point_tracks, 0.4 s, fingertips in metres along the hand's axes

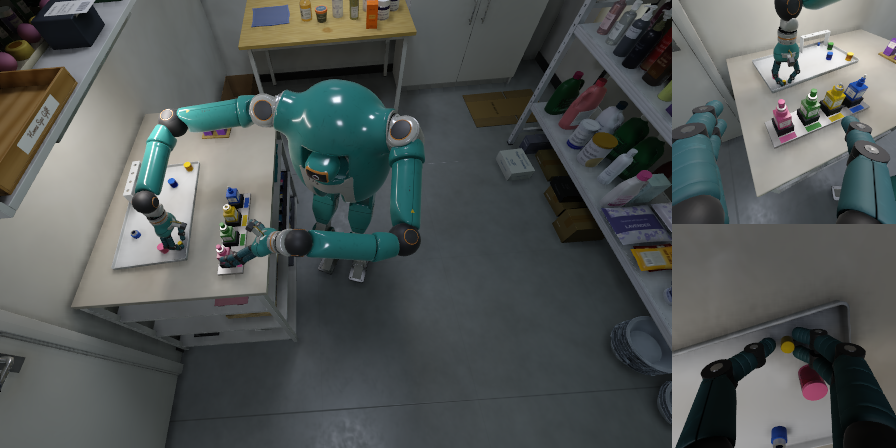R -581 65 1170, 5 57 82, -12 82 -56, 18, tips 0 -18 145, 12 17 147, -12 17 146. L -286 52 936, -81 2 58, 36 -76 53, 126, tips 0 75 145, 12 -74 147, -12 -74 147. Base. Camera 1874, -5 -52 -85
0: (163.0, 222.2, 1.071)
1: (181.2, 236.2, 1.181)
2: (177.1, 244.9, 1.159)
3 thumb: (0.000, -0.018, 0.145)
4 index: (0.012, 0.017, 0.147)
5 middle: (-0.012, 0.017, 0.146)
10: (266.8, 241.1, 0.866)
11: (251.6, 221.8, 0.974)
12: (225.8, 260.8, 0.897)
13 thumb: (0.000, 0.075, 0.145)
14 index: (0.012, -0.074, 0.147)
15 middle: (-0.012, -0.074, 0.147)
base: (0.000, 0.000, 0.000)

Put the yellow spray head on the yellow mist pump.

0: (162.9, 222.2, 1.071)
1: (180.5, 237.7, 1.177)
2: (177.8, 243.4, 1.163)
3 thumb: (0.000, -0.011, 0.145)
4 index: (0.012, 0.009, 0.147)
5 middle: (-0.012, 0.011, 0.146)
10: (266.7, 241.1, 0.865)
11: (251.5, 221.8, 0.974)
12: (225.7, 260.8, 0.897)
13 thumb: (0.000, 0.074, 0.146)
